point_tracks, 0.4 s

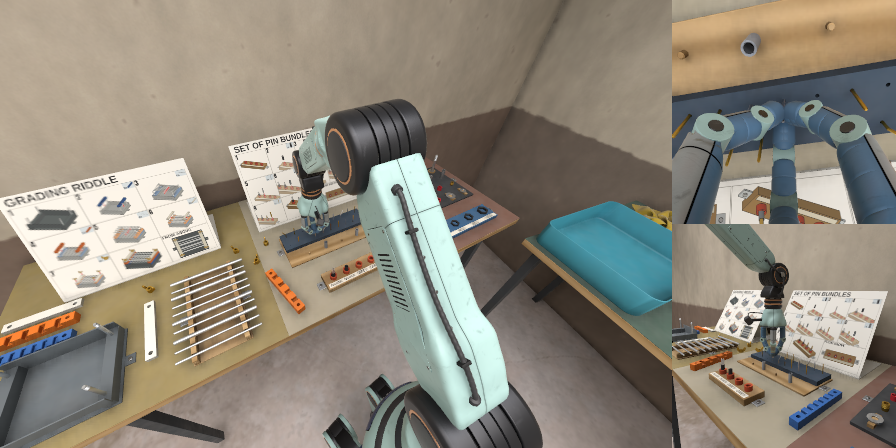R -71 17 809, 0 71 71, -98 -15 14, 0, tips 0 -8 147, 6 4 147, -8 4 148. Base. Camera 638, 0 -71 -71
0: (311.4, 200.4, 0.725)
1: (316.7, 228.7, 0.808)
2: (310.8, 227.7, 0.811)
3: (0.000, -0.008, 0.147)
4: (0.006, 0.004, 0.147)
5: (-0.008, 0.004, 0.148)
base: (0.000, 0.000, 0.000)

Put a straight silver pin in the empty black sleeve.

0: (311.2, 196.7, 0.714)
1: (316.5, 225.7, 0.797)
2: (310.7, 224.8, 0.800)
3: (0.000, -0.003, 0.144)
4: (-0.002, -0.001, 0.142)
5: (0.000, 0.000, 0.142)
